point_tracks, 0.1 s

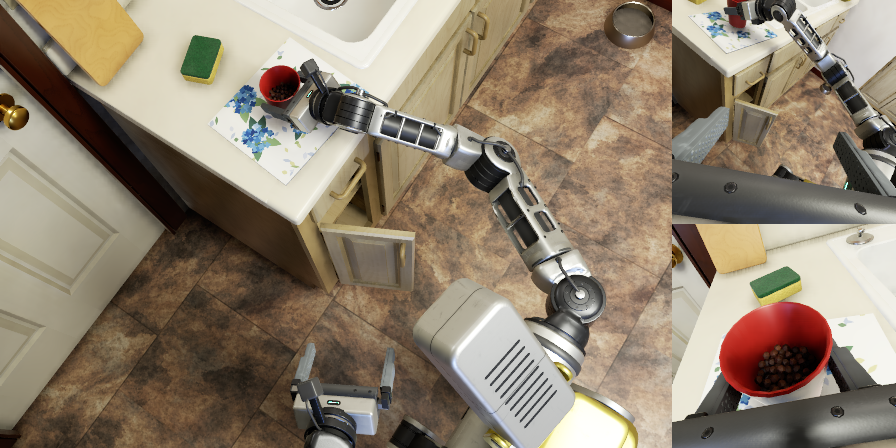R -110 -261 1416, -68 -31 66, 56 -80 21, 74. L 20 195 1066, 19 -61 77, 97 2 -23, 110. Camera 2225, -10 -32 -94
0: (320.0, 102.8, 1.337)
1: (265.3, 109.3, 1.406)
2: (292.9, 72.9, 1.426)
10: (333.0, 421.1, 0.974)
11: (392.0, 357.2, 1.051)
12: (306.5, 351.8, 1.081)

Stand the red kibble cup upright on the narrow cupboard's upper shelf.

0: (326.8, 101.8, 1.318)
1: (271.2, 109.3, 1.387)
2: (297.3, 72.8, 1.407)
10: (333.1, 421.2, 0.974)
11: (392.2, 357.3, 1.051)
12: (306.6, 351.9, 1.081)
